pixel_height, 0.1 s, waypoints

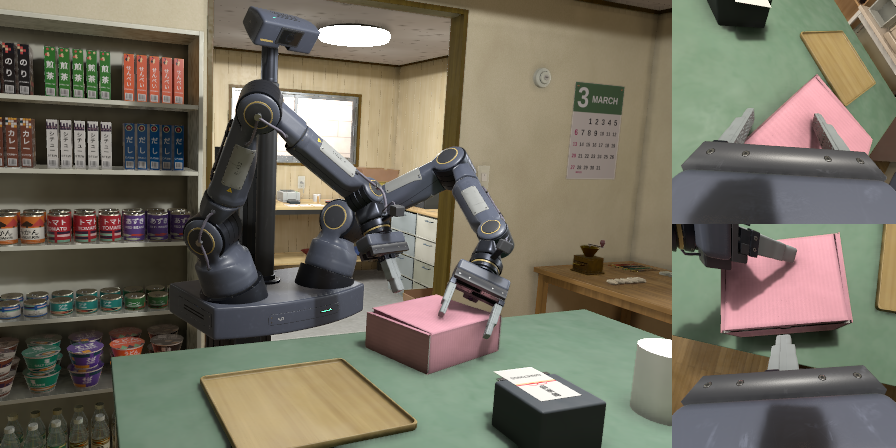R 146 310 1224, 34 84 -42, -77 0 -64, 0. L 269 340 1090, -40 64 -66, -91 -36 19, 84. Base. Camera 417, 1 14 99, 100 -4 0

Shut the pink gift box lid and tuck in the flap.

R396286107500500500500 L466324070496500495499 B500501500
